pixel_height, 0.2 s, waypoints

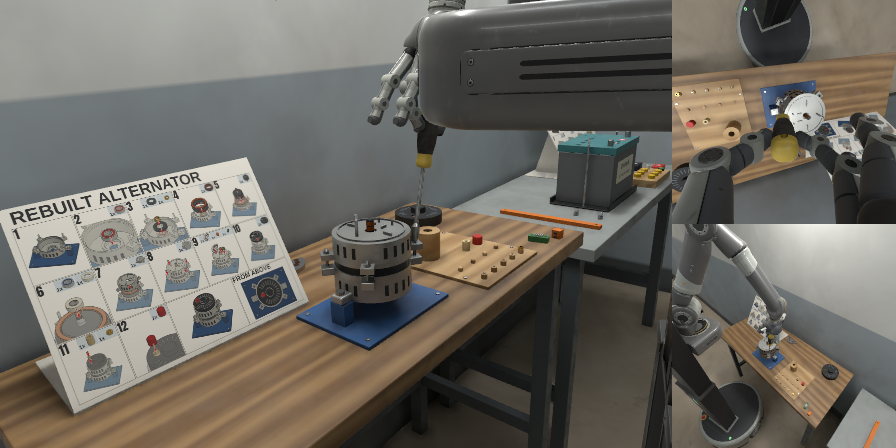R 150 117 877, -19 97 -16, -78 -25 -58, 25, tips 0 -25 174, 30 95 176, 0 23 177, -30 94 177. Base. Camera 433, -2 31 95, 100 7 0

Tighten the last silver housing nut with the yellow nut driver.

R420120318507500492486t500529486i500500500m500454474r500501499 B500500500
